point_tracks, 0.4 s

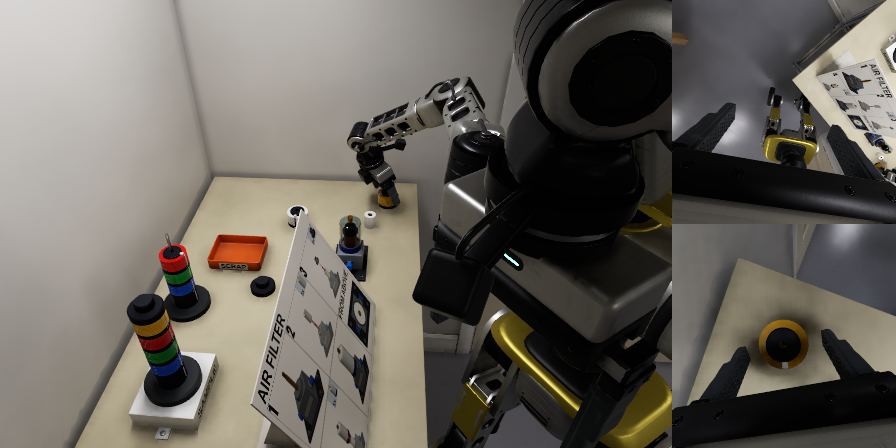R 139 -89 1408, 36 61 71, 47 54 -70, 86. L 112 92 335, 2 78 63, -51 -53 68, 110. Base. Camera 1655, -3 -78 -62
0: (371.8, 161.0, 1.323)
1: (375.1, 181.7, 1.445)
2: (395.8, 200.6, 1.371)
10: (547.2, 219.4, 0.260)
11: (440.2, 299.8, 0.379)
12: (587.4, 443.3, 0.290)
base: (0.000, 0.000, 0.000)

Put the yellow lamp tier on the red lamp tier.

0: (374.2, 166.1, 1.337)
1: (377.1, 186.1, 1.459)
2: (397.7, 205.1, 1.385)
10: (547.1, 219.5, 0.260)
11: (440.2, 299.9, 0.379)
12: (587.5, 443.4, 0.290)
